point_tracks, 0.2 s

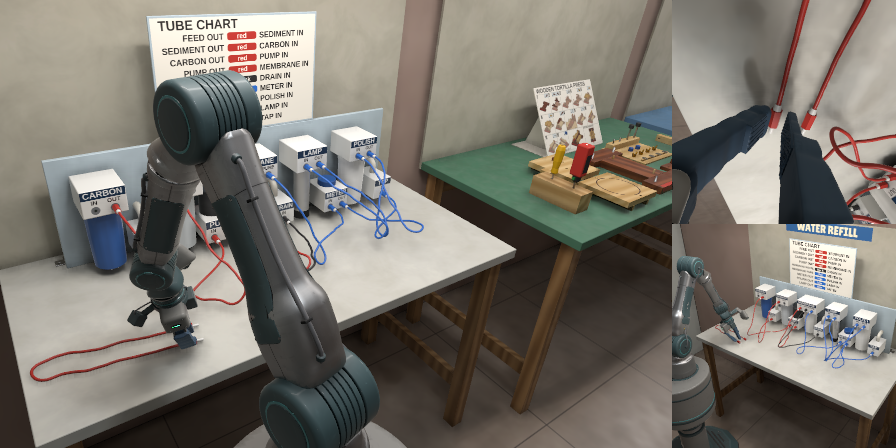R -324 234 1110, 1 66 75, -35 -70 62, 17. Base. Camera 796, 6 -87 -49
0: (171.0, 301.4, 1.019)
1: (186.3, 338.7, 1.098)
2: (183.3, 324.3, 1.121)
base: (0.000, 0.000, 0.000)

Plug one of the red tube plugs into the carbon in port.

0: (171.4, 306.0, 1.025)
1: (186.5, 342.8, 1.104)
2: (183.6, 328.5, 1.127)
